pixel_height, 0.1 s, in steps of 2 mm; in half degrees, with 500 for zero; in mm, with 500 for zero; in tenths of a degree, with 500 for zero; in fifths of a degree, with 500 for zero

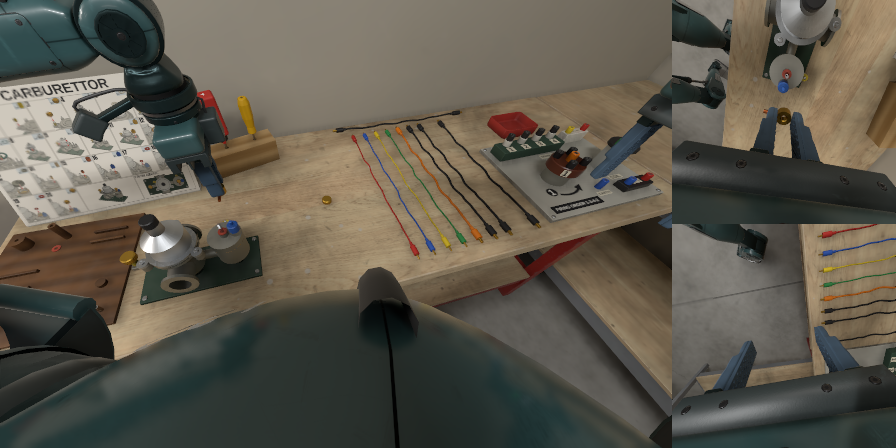R 364 215 212, 0 100 -1, -32 1 95, 75. L -196 282 296, 2 100 1, -33 -1 95, 18. Base. Head 8 53. Camera 1317, 0 80 60, 100 0 0

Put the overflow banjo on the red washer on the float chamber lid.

R638190551500500500500 L214182517500500500496 B488518500
